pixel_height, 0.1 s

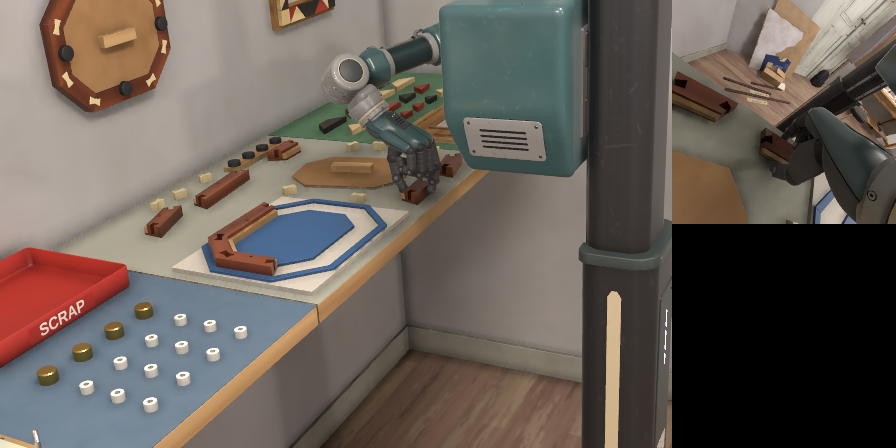R 89 557 1521, 5 100 -3, 88 -6 -46, 22, tips 15 21 124, 15 72 125, 7 44 74, -10 41 66, -22 39 60. Base. Camera 577, -4 38 93, 100 9 0

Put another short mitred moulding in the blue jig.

R416184020500500500483t500506499i500493499m500500500r500500499l501501499 B500500500
